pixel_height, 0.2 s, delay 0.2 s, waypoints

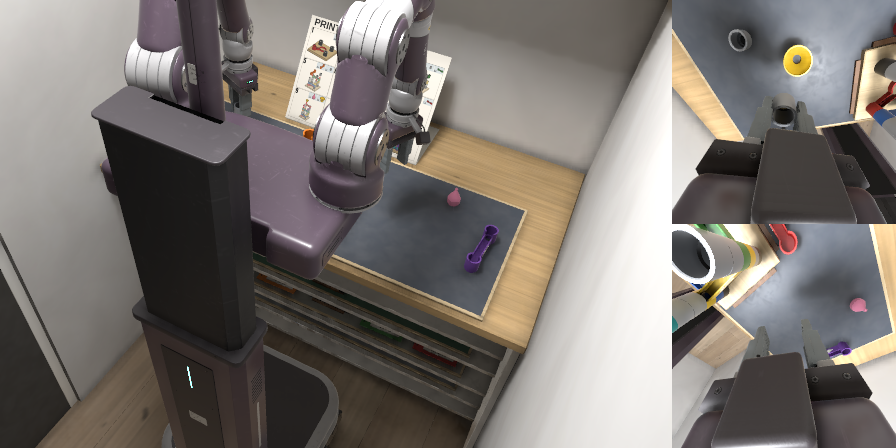R 188 913 1095, -1 100 0, 80 1 60, 48. L -186 942 1312, -1 100 1, 63 1 -78, 33. Base. Camera 1111, 4 72 70, 100 -6 0

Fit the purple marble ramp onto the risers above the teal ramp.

R425187158500550499500 L270108209499504499468 B500500500
